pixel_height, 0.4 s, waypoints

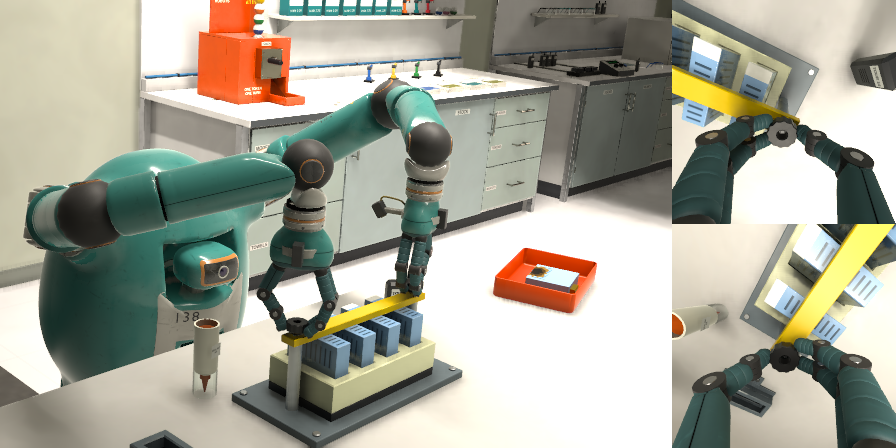R -18 525 1199, 0 100 -1, 99 0 -12, 24, tips 0 -22 145, 12 19 145, -12 20 146. L 170 525 1398, 0 100 0, 38 0 93, 23, tips 0 20 145, 12 -20 146, -12 -19 146. Base. Camera 676, 2 30 95, 100 -7 0

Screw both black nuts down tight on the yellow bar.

R296322152501591499484t500532483i500475489m500474488 L413281152500592500484t500467482i500526489m500526488 B500500500
